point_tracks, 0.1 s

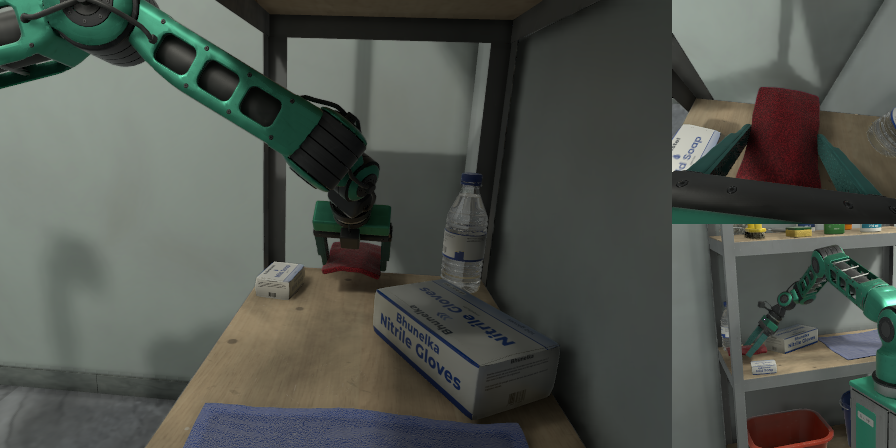R 37 73 886, 6 55 83, 99 7 -12, 103. Camera 347, 4 -97 -25
0: (351.7, 227.1, 0.786)
1: (322.9, 257.4, 0.894)
2: (384.6, 262.6, 0.879)

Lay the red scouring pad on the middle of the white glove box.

0: (345.5, 225.3, 0.780)
1: (323.0, 255.4, 0.892)
2: (383.9, 263.0, 0.863)
